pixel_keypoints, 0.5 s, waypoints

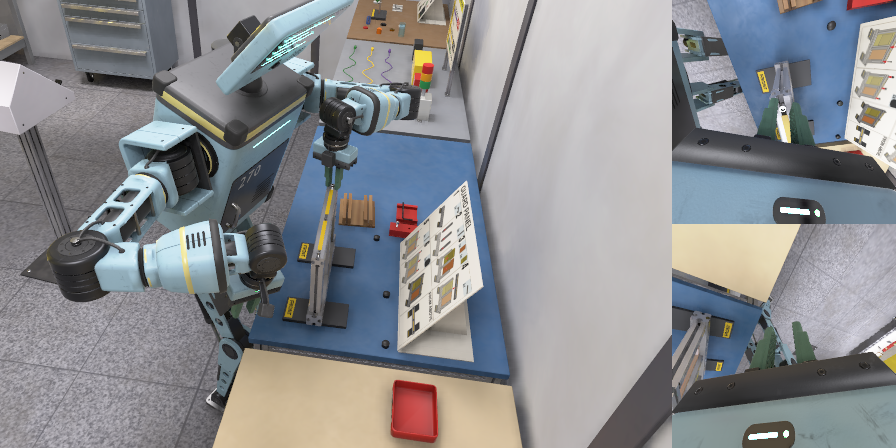R -194 178 1059, -32 64 70, -81 20 -55, 24. L -8 -113 1398, -6 78 63, 86 35 -36, 18. Base. Camera 1043, 6 -78 -63

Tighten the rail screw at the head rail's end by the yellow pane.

R419576500 L499380499502434510490440488 B500500500
